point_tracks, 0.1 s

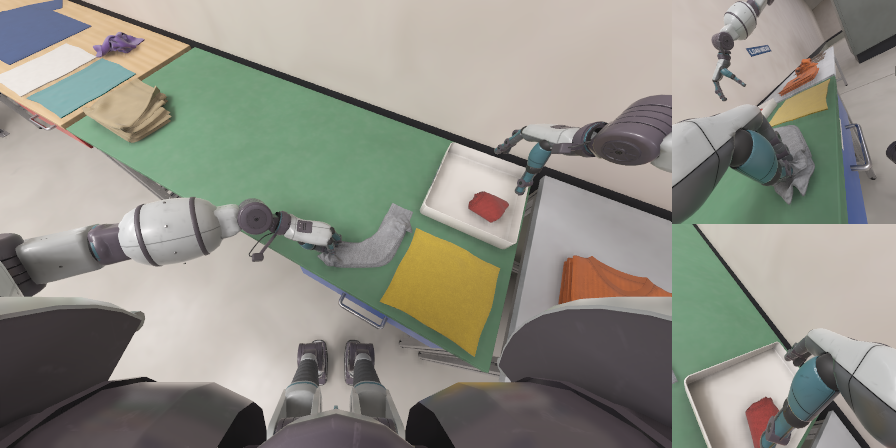R 482 -155 628, 0 45 89, -1 -89 45, 119, tips 21 -14 152, 30 128 154, 6 130 155. L -20 78 713, 35 44 83, -94 15 31, 0, tips 22 -47 154, 29 -65 156, 6 -61 154. Base. Head 0 63. Camera 1514, 0 -45 -89
0: (546.7, 131.1, 0.521)
1: (520.0, 187.3, 0.597)
2: (502.1, 147.7, 0.660)
3: (0.021, -0.014, 0.152)
4: (0.030, 0.128, 0.154)
5: (0.006, 0.130, 0.155)
10: (311.9, 232.6, 0.613)
11: (325.5, 248.5, 0.716)
12: (331.4, 247.8, 0.710)
13: (0.022, -0.047, 0.154)
14: (0.029, -0.065, 0.156)
15: (0.006, -0.061, 0.154)
base: (0.000, 0.000, 0.000)
head: (0.001, 1.099)

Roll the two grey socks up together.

0: (546.7, 131.2, 0.521)
1: (520.0, 187.4, 0.597)
2: (502.1, 147.8, 0.660)
3: (0.021, -0.013, 0.152)
4: (0.030, 0.129, 0.154)
5: (0.006, 0.129, 0.155)
10: (310.7, 232.2, 0.612)
11: (324.4, 248.2, 0.714)
12: (330.4, 247.5, 0.708)
13: (0.021, -0.050, 0.154)
14: (0.030, -0.068, 0.156)
15: (0.006, -0.067, 0.155)
